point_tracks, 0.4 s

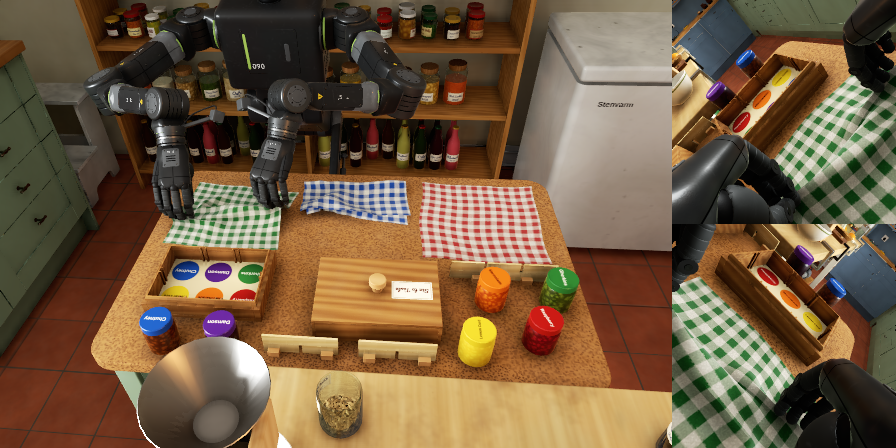R -323 -38 1127, 3 76 65, 11 64 -76, 32, tips 15 23 124, 21 70 126, 4 71 126, -13 71 122, -28 73 109. L -142 -51 1099, 3 76 65, 38 -61 69, 0, tips 16 -49 119, 22 -53 125, 4 -52 124, -13 -48 122, -28 -50 109. Base. Camera 1590, -3 -75 -66
0: (175.5, 159.9, 1.049)
1: (189.5, 198.6, 1.147)
2: (186.9, 213.2, 1.107)
3: (0.015, 0.023, 0.124)
4: (0.021, 0.070, 0.126)
5: (0.004, 0.071, 0.126)
6: (-0.013, 0.071, 0.122)
7: (-0.028, 0.073, 0.109)
10: (261.6, 151.6, 1.021)
11: (270.8, 196.4, 1.106)
12: (266.4, 201.8, 1.092)
13: (0.016, -0.049, 0.119)
14: (0.022, -0.053, 0.125)
15: (0.004, -0.052, 0.124)
16: (-0.013, -0.048, 0.122)
17: (-0.028, -0.050, 0.109)
base: (0.000, 0.000, 0.000)

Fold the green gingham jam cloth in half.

0: (176.0, 159.9, 1.054)
1: (189.9, 198.5, 1.152)
2: (187.3, 213.1, 1.112)
3: (0.015, 0.023, 0.125)
10: (261.6, 151.8, 1.021)
11: (270.9, 196.5, 1.106)
12: (266.4, 202.0, 1.092)
13: (0.018, -0.064, 0.111)
14: (0.020, -0.039, 0.118)
15: (0.005, -0.046, 0.121)
